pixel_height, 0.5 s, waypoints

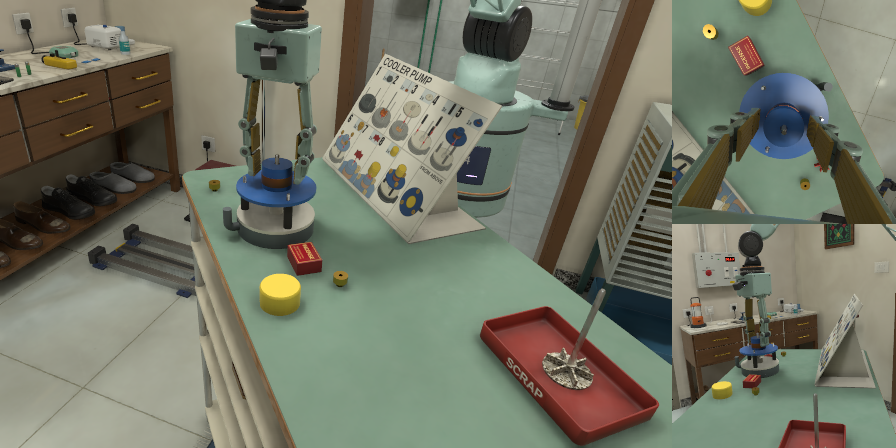R -79 363 819, 0 100 0, -97 0 25, 74. Camera 499, 4 50 86, 100 -8 0

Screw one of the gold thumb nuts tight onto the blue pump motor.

R278128206500491500464
